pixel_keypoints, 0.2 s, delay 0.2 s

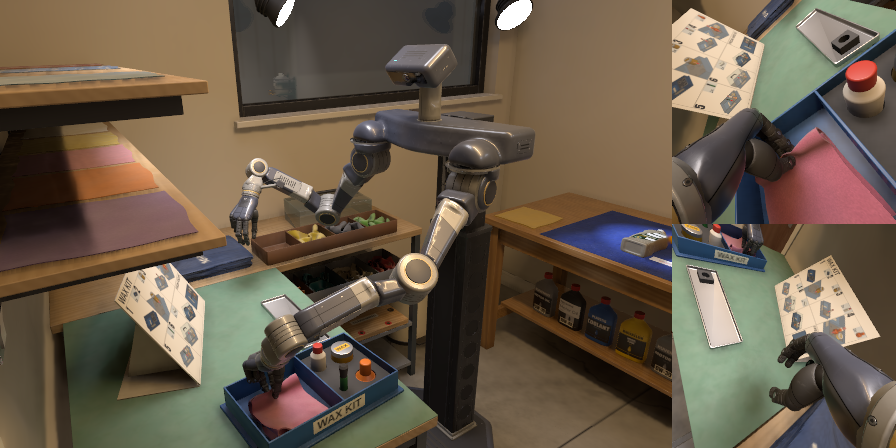R -289 48 1580, 3 94 35, -33 34 -88, 40, tips 15 19 125, 24 74 126, 6 75 126, -10 40 66, -22 39 60. L -149 382 1093, 3 94 35, 60 26 -75, 0, tips 15 -31 124, 22 -47 125, 5 -46 125, -10 -43 56, -22 -42 51. Base. Camera 1576, -3 -94 -35

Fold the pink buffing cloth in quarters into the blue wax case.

R410469500419514503408526497t500500500i500500500m500500500r500500500l500500500 L430678503435745505433741500t501484495i499506498m500505497r500500500l500500500
